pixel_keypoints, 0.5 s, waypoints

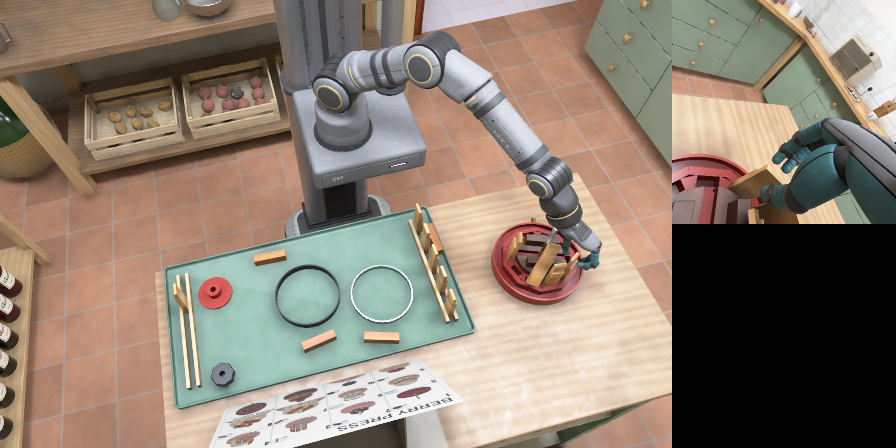R 499 66 1100, 9 54 84, 71 55 -43, 24, tips 12 21 105, 19 58 106, 4 58 105. Base. Camera 1128, -5 -52 -85

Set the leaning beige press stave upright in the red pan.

R768470441736511448760533444t500498500i500500500m501500500 B500500500
